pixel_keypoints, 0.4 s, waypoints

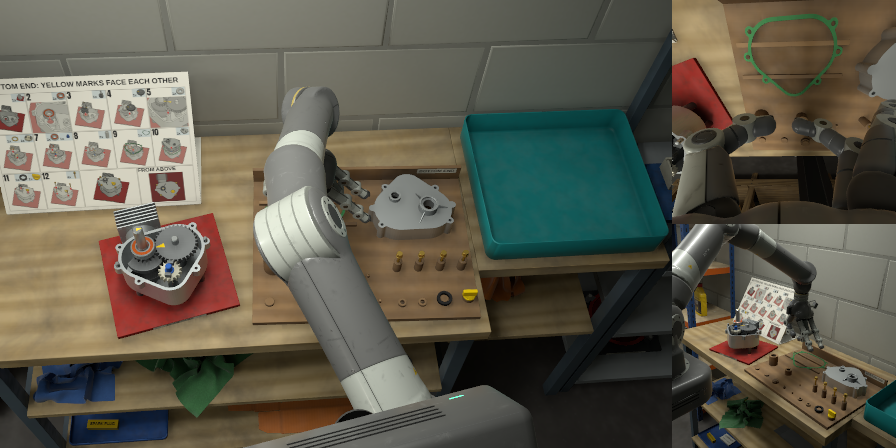R -66 -39 1568, -8 55 83, 100 6 5, 19, tips 0 -22 158, 30 122 159, 0 20 160, -30 124 157. Base. Camera 1441, 4 -54 -84

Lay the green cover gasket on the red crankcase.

R498419522485461527503477518t500499500i500503497m500500500r500500500
